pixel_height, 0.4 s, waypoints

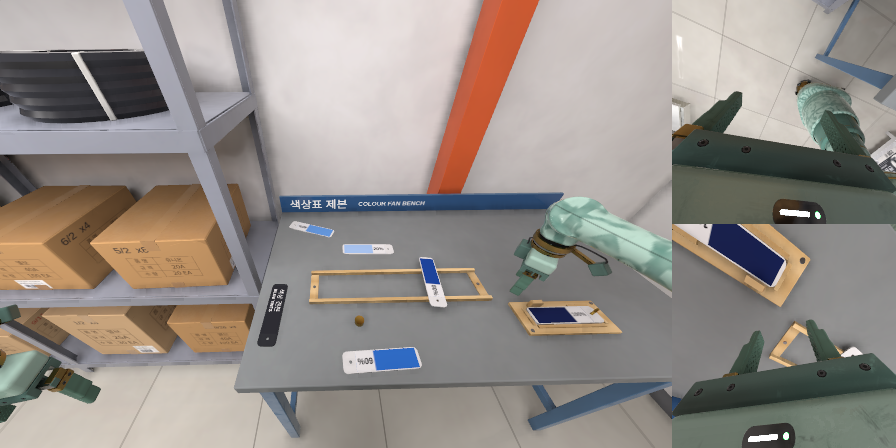R 474 479 355, 0 100 0, -68 0 -73, 60. L -463 449 98, 0 100 0, 98 0 20, 110. Base. Head -11 39. Camera 576, 0 63 78, 100 0 0

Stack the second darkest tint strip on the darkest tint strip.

R481273096500556500500 B500500500
